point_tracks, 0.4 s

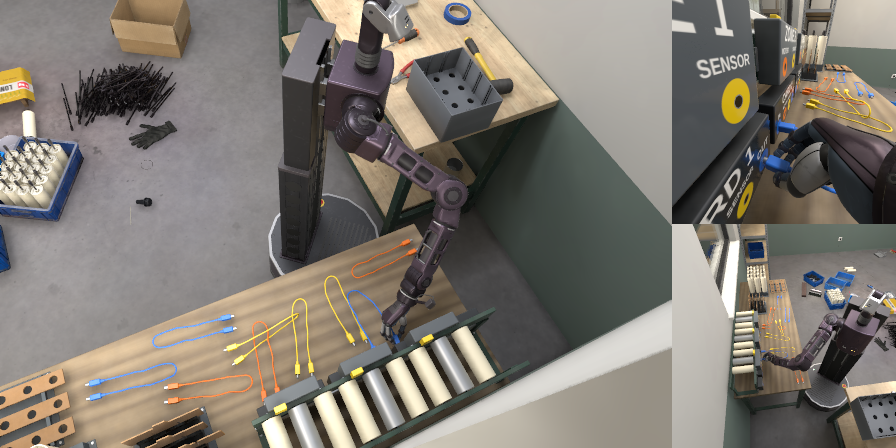R 181 341 1461, 15 89 43, -94 27 -23, 14, tips 7 28 103, 20 54 106, 3 54 105, -9 36 47, -18 35 43. Base. Camera 2232, 8 -48 -87
0: (391.4, 304.0, 1.409)
1: (400.4, 334.9, 1.465)
2: (390.3, 338.5, 1.457)
3: (0.007, 0.028, 0.103)
4: (0.020, 0.054, 0.106)
5: (0.003, 0.054, 0.105)
6: (-0.009, 0.036, 0.047)
7: (-0.018, 0.035, 0.043)
base: (0.000, 0.000, 0.000)

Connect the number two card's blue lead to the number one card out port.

0: (387.6, 291.6, 1.450)
1: (396.1, 328.1, 1.478)
2: (383.1, 330.0, 1.472)
3: (0.009, 0.023, 0.104)
4: (0.020, 0.057, 0.105)
5: (0.004, 0.055, 0.105)
6: (-0.009, 0.034, 0.049)
7: (-0.018, 0.033, 0.045)
